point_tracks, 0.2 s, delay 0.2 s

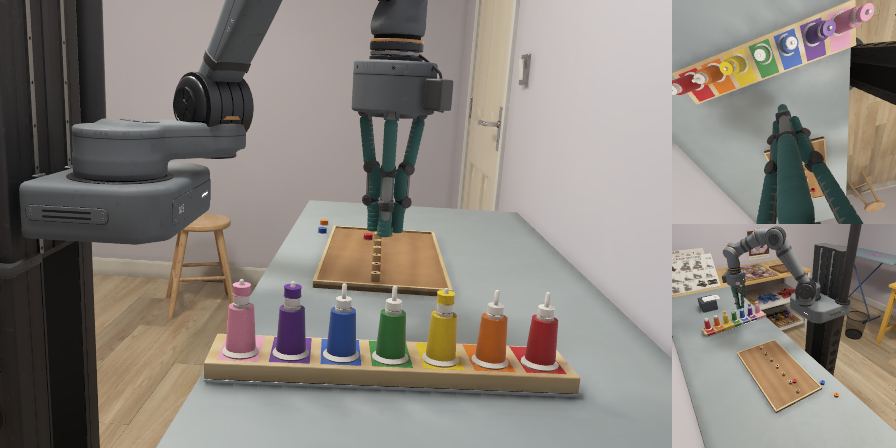R 62 -1 797, -5 97 22, -91 5 -40, 18. Base. Camera 335, 5 -97 -22
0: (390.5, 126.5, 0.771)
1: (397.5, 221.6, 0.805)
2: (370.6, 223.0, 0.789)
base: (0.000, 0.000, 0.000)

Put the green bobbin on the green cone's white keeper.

0: (402.2, 143.0, 0.685)
1: (409.3, 249.6, 0.715)
2: (381.4, 250.1, 0.708)
